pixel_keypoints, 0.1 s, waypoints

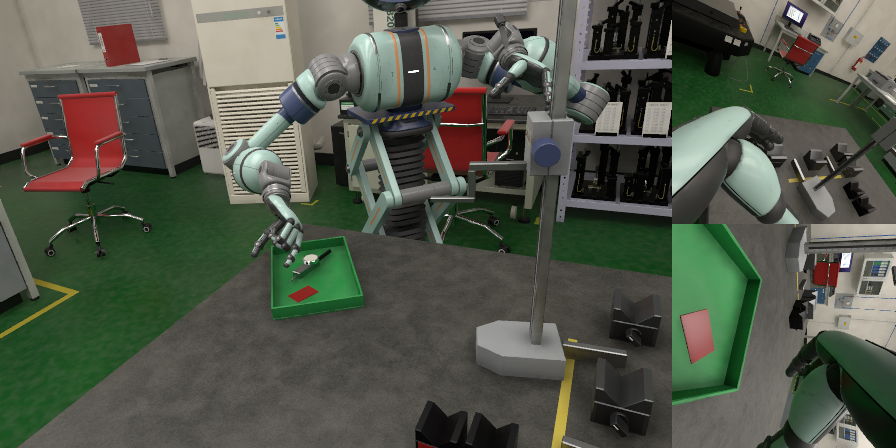R -140 71 1062, -43 84 -32, 81 19 -56, 55, tips 15 -1 125, 15 94 125, 6 43 74, -10 41 66. L 399 -273 1056, -48 79 -39, -84 -28 46, 96, tips 15 12 123, 21 -106 124, 4 -106 125, -13 -107 122. Camera 617, -9 -90 -42

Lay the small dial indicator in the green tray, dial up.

R459479498421542499448554496t500500500i500499500m500500499r500500499 L700256500
